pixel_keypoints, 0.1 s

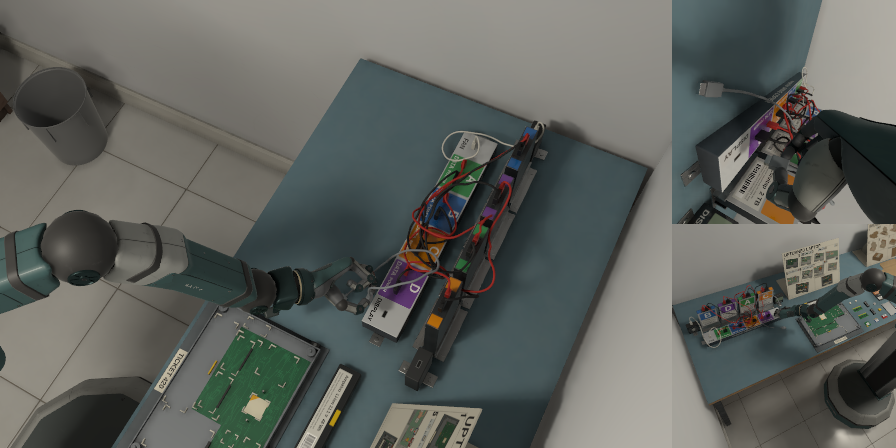R 70 138 1419, 81 54 23, 43 -81 40, 4, tips 17 33 106, 18 59 108, 7 45 62. Base. Camera 1431, -7 -44 -89

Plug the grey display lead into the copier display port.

R484559500534616500538603499t500505498i501495498m500500501 B500500500
